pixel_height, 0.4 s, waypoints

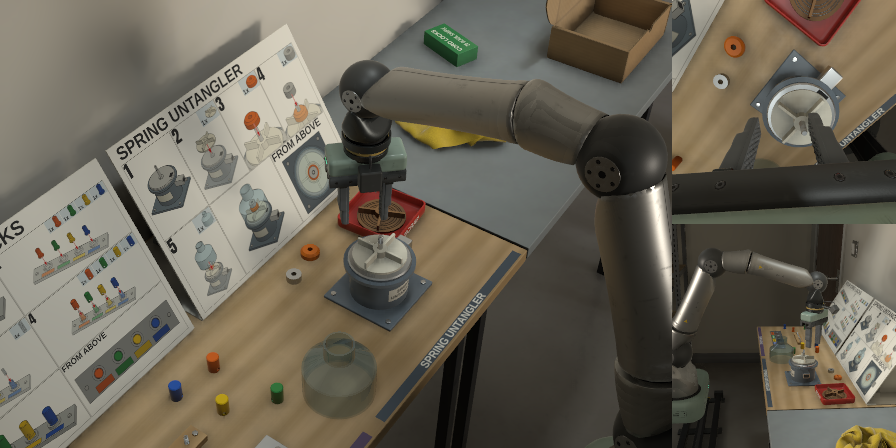R 42 976 1086, 0 100 1, 99 0 16, 48. Camera 1125, 0 68 74, 100 0 0

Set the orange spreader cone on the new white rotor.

R316198131500504500500
